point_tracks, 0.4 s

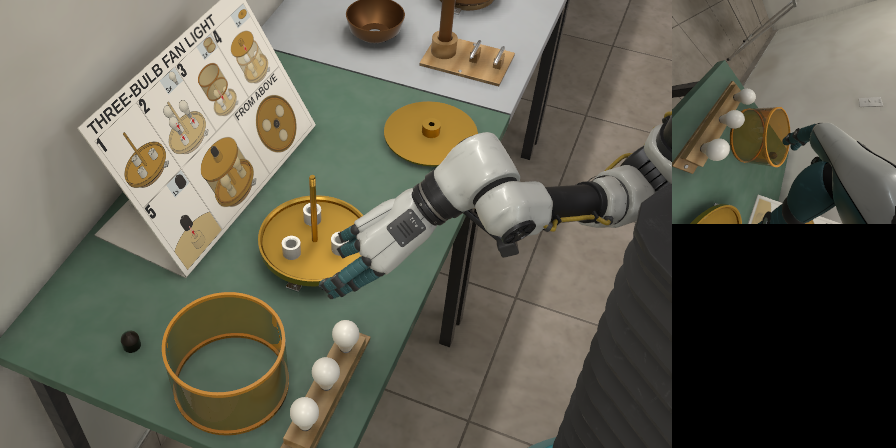R 29 51 1177, -49 24 84, -61 59 -52, 96, tips 15 -11 123, 23 103 125, 6 105 125, -10 40 66, -21 39 60. Base. Camera 1115, -1 -66 -75
0: (405.6, 241.4, 1.076)
1: (381.1, 235.1, 1.207)
2: (330.0, 287.8, 1.146)
3: (0.015, -0.011, 0.123)
4: (0.023, 0.103, 0.125)
5: (0.006, 0.105, 0.125)
6: (-0.010, 0.040, 0.066)
7: (-0.021, 0.039, 0.060)
base: (0.000, 0.000, 0.000)

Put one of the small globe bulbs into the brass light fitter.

0: (333.4, 269.5, 1.100)
1: (368.8, 280.2, 1.214)
2: (322.4, 314.0, 1.205)
3: (0.015, 0.010, 0.124)
4: (0.024, 0.085, 0.126)
5: (0.006, 0.084, 0.125)
